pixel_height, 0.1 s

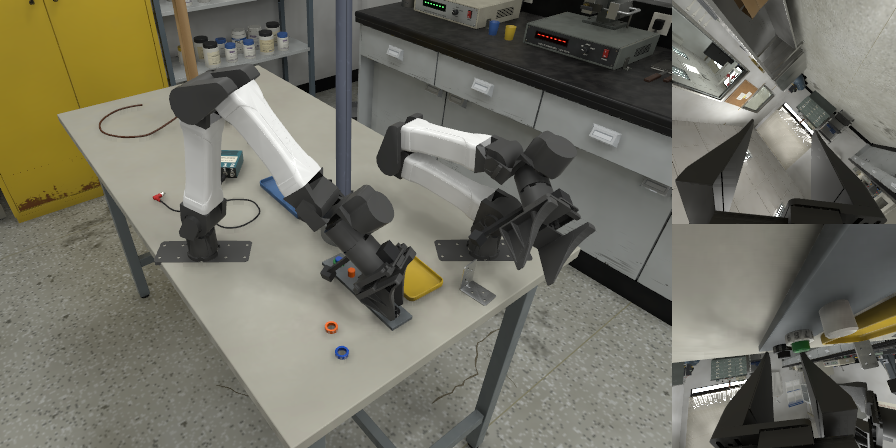R 105 669 617, 67 66 -33, 44 -1 90, 38. L 333 565 605, -2 22 -97, 82 57 11, 75. Camera 694, 0 61 79, 100 0 0

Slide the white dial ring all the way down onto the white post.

R392304033500501501500
